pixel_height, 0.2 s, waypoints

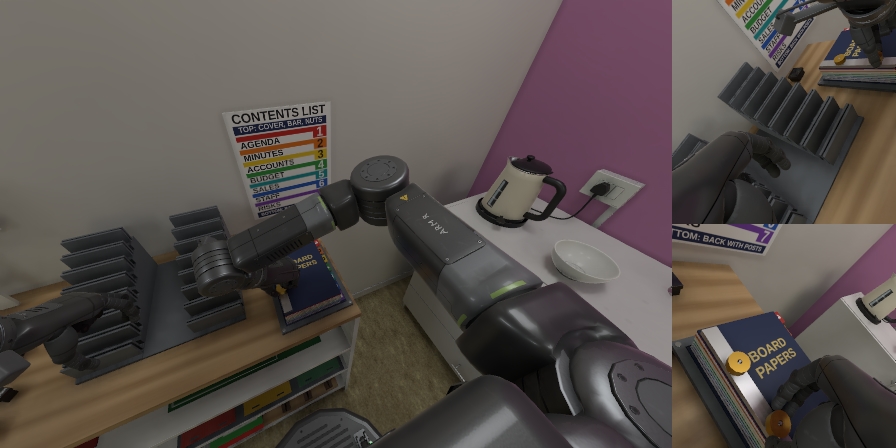R -132 499 313, 0 100 0, 66 0 75, 24, tips 14 25 124, 23 63 125, 6 64 126, -10 43 56, -22 41 51. L -389 415 156, 0 100 0, -10 0 -99, 62, tips 15 -8 124, 24 -85 125, 6 -85 125, -10 -41 66, -21 -39 60. Base. Camera 577, 1 67 74, 100 -1 0

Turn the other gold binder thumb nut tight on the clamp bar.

R281286078500500500510t501496500i500505500m500507499r500497503l501498503 L110337162500500500501t500500500i500500500m500500500r500500499l500500499 B500500500
